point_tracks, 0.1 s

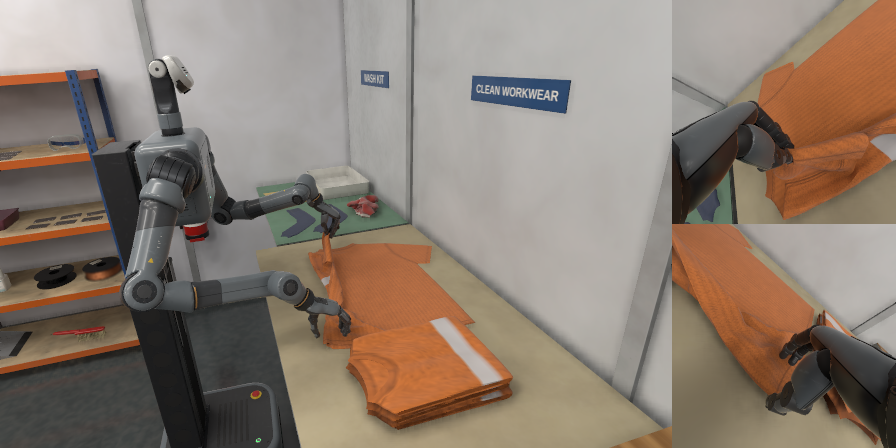R -19 314 1219, 12 91 40, 96 -21 20, 58, tips 17 9 123, 27 84 125, 6 84 125, -16 84 121. L -27 40 1629, -8 94 34, -96 2 -28, 0, tips 15 -39 124, 24 -52 125, 6 -52 125, -13 -48 121. Base. Camera 791, -6 -92 -38
0: (323.4, 294.8, 1.172)
1: (315.9, 332.4, 1.212)
2: (341.3, 325.4, 1.227)
3: (0.017, 0.009, 0.123)
4: (0.027, 0.084, 0.125)
5: (0.006, 0.084, 0.125)
6: (-0.016, 0.084, 0.121)
10: (330.3, 204.2, 1.588)
11: (325.7, 233.2, 1.626)
12: (330.6, 233.1, 1.631)
13: (0.015, -0.039, 0.124)
14: (0.024, -0.052, 0.125)
15: (0.006, -0.052, 0.125)
16: (-0.013, -0.048, 0.121)
base: (0.000, 0.000, 0.000)

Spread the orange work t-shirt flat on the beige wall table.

0: (323.0, 298.0, 1.177)
1: (315.1, 335.5, 1.216)
2: (340.5, 328.7, 1.232)
10: (330.4, 204.3, 1.588)
11: (325.8, 233.2, 1.626)
12: (330.6, 233.1, 1.631)
13: (0.023, -0.081, 0.101)
14: (0.022, -0.028, 0.113)
15: (0.006, -0.039, 0.118)
16: (-0.012, -0.048, 0.121)
